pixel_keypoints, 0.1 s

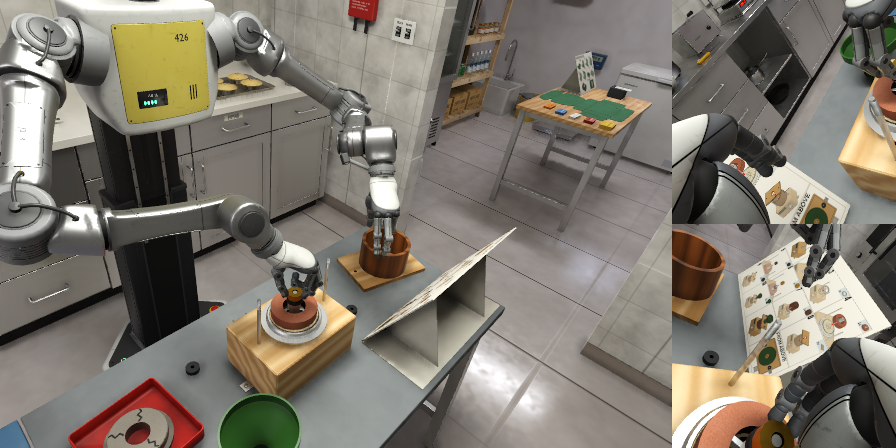R -90 146 935, -11 82 56, 97 -4 24, 25, tips 15 30 134, 26 72 136, 6 70 135, -11 46 61. L 93 30 1052, -10 83 55, -20 -56 80, 104, tips 9 10 133, 26 -113 135, 7 -113 135, -11 -43 72. Base. Camera 865, 10 -83 -56

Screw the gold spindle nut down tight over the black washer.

R460531505451593513464598495t501521493i498488497m500490496r500501499 L544454501530496501543540501t500501500i500500500m500500500r500500500 B500500500
